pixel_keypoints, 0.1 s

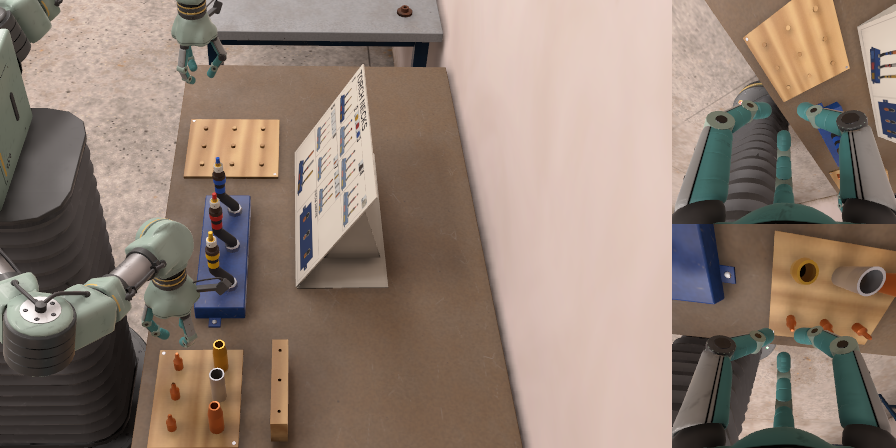R -290 197 1566, -4 70 72, -36 66 -66, 28, tips 0 -22 146, 19 11 146, -19 11 147. L -302 -334 1876, -3 69 72, 100 0 5, 35, tips 0 26 146, 22 -13 146, -22 -13 146. Base. Camera 1375, 3 -69 -72

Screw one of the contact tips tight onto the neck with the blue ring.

R332619505344666503335694505t500500500i500500500m500500499 L358202500377272500349272500t500499500i500501499m500501500 B500500500
